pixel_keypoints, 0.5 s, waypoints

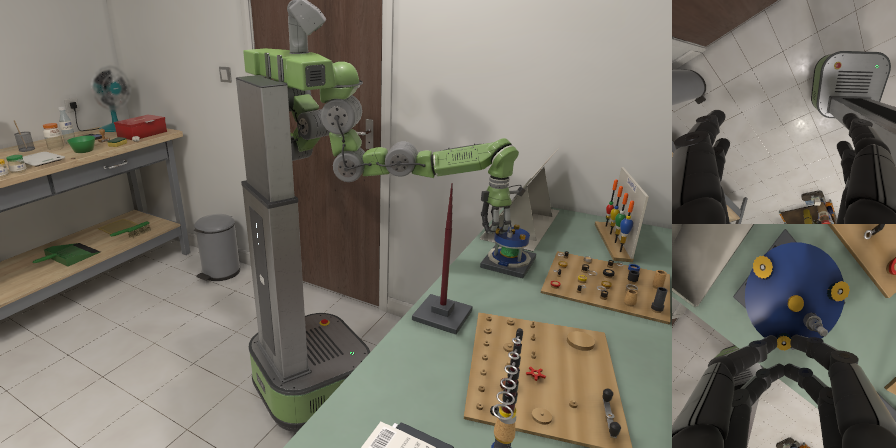R 513 16 1611, 3 91 41, 20 40 -89, 12, tips 19 -14 147, 18 15 147, -18 6 145, -18 -6 146. L -329 -251 2264, 3 91 41, 48 35 -81, 126, tips 18 74 147, 18 -74 147, -18 -74 147, -18 74 147. Base. Camera 820, -3 -91 -41

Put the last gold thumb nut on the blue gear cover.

R658452507656502503654506512t500503499i500496499m500497499r500503499 L425379500433423500422411500
